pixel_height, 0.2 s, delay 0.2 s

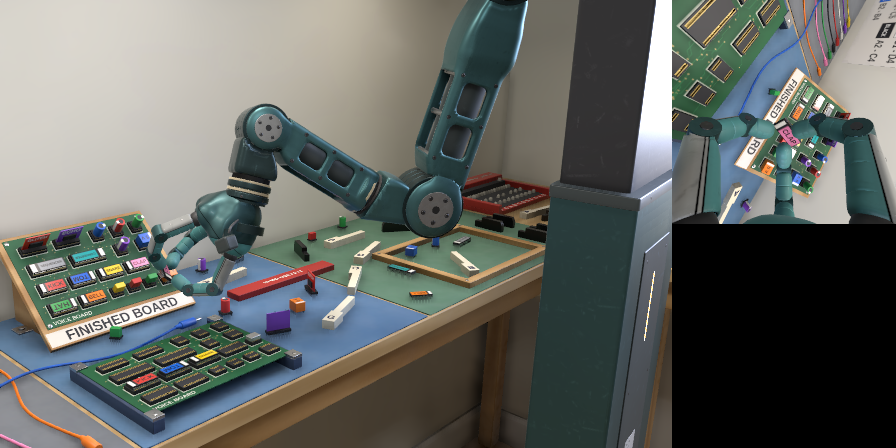R -231 373 1007, -76 65 -3, -60 -69 41, 22, tips 0 -21 136, 16 9 136, -15 9 136. Base. Camera 469, 1 28 96, 100 -2 0

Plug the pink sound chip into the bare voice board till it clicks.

R189296078463569465485t500501500i497499498m503499499 B500500500
